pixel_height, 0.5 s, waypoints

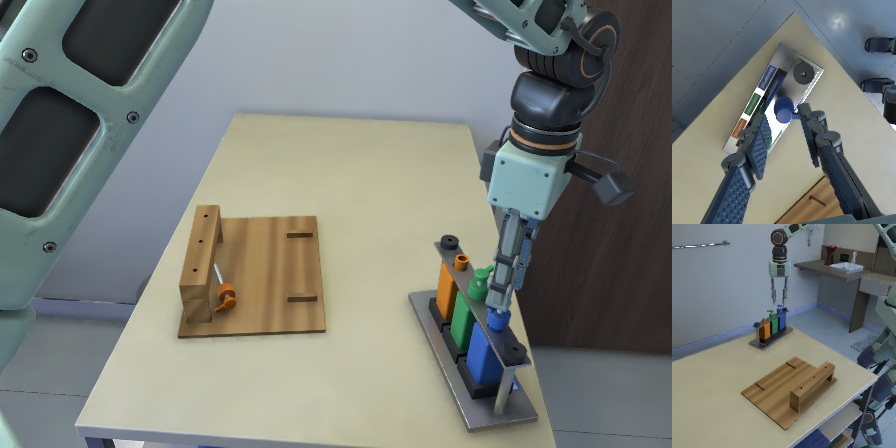R 208 437 511, 0 100 0, -55 0 -84, 34. Base. Camera 623, 1 57 82, 100 -2 0

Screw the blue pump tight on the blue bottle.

R503297160500368500500 B500500500
